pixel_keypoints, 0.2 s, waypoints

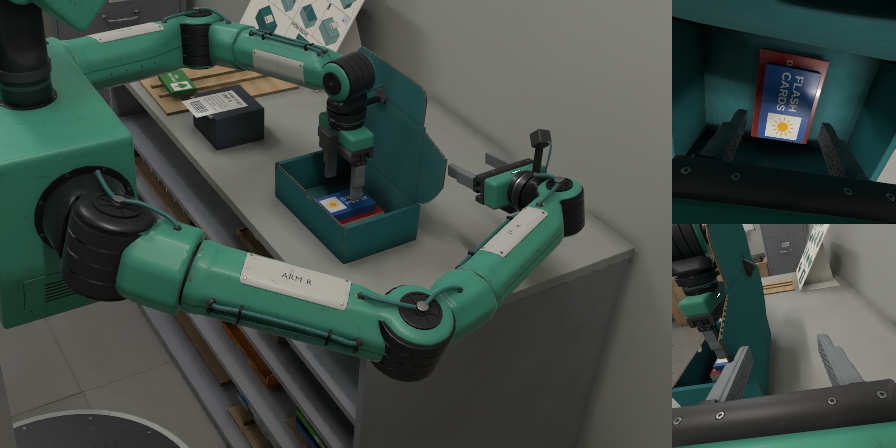R 232 -99 1609, -52 -36 77, 85 -28 45, 70. L 13 -77 1718, -4 82 57, 53 50 -69, 76. Base. Camera 1777, 5 -82 -57

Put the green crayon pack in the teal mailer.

R683445500614420500656400500 L493304501504411501477376501 B501501500
